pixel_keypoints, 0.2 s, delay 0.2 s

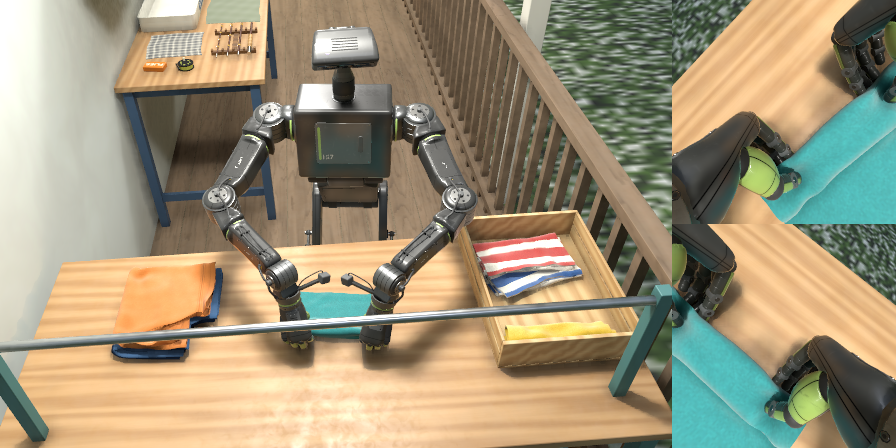R -74 302 1627, 14 45 88, 17 87 -46, 20, tips 17 15 125, 22 50 125, 4 50 126, -13 48 122, -28 49 110. L 82 301 1620, -5 39 92, 25 -89 39, 14, tips 17 -21 125, 21 -50 125, 4 -50 125, -13 -47 121, -28 -50 109. Base. Camera 2119, -3 -75 -66

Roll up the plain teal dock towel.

R463647502470661499472672505t500532493i497487495m501493496r500499500l500501500 L535651502531661500529673503t500471492i498513494m501508497r500500500l500501500 B500500500
